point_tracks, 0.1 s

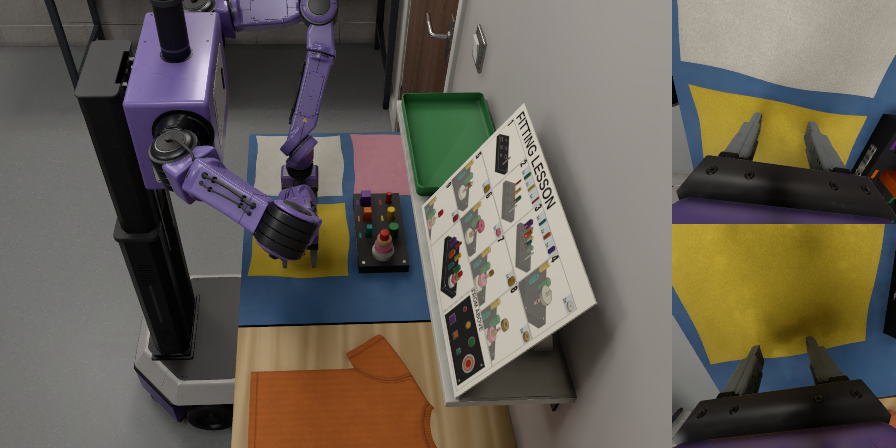R -91 92 1687, -2 66 75, 100 0 3, 60. L -95 -55 1824, -2 66 75, 100 0 2, 60. Base. Camera 1367, 2 -66 -75
0: (297.2, 228.5, 1.597)
1: (282.1, 260.2, 1.686)
2: (314.4, 260.0, 1.688)
10: (298.8, 170.5, 1.734)
11: (314.8, 202.5, 1.825)
12: (284.9, 202.6, 1.824)
base: (0.000, 0.000, 0.000)

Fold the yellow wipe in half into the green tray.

0: (296.1, 233.1, 1.610)
1: (281.3, 264.3, 1.699)
2: (313.3, 264.1, 1.701)
10: (298.1, 173.8, 1.742)
11: (314.1, 205.5, 1.834)
12: (284.3, 205.6, 1.832)
base: (0.000, 0.000, -0.001)
